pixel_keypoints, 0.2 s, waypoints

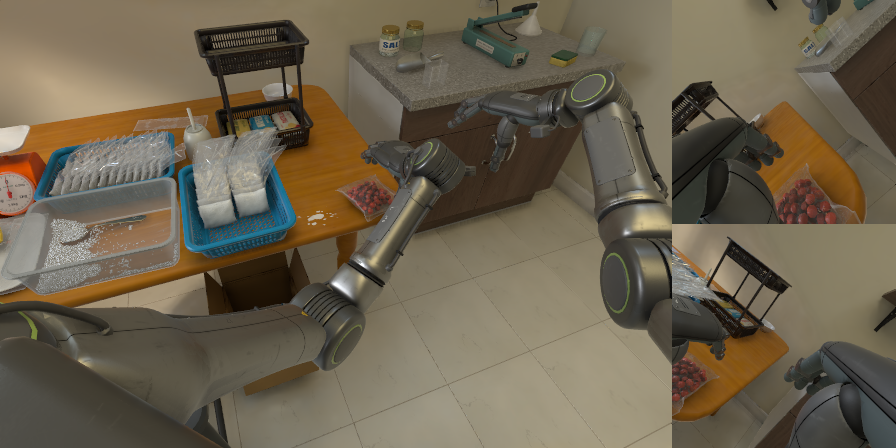R 309 -181 796, -19 47 86, -54 -78 30, 114, tips 18 -13 147, 25 124 148, 5 125 149, -15 125 145, -33 123 122. L 127 -101 861, -18 46 87, 22 88 -42, 114, tips 18 13 147, 25 -125 148, 5 -125 149, -15 -125 145, -33 -123 122. Camera 621, 0 -71 -71

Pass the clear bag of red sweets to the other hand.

R638339520629429518592365517t500500500 L547342391552436406535363414t500501500i500501500m500500500r500500500l500500501
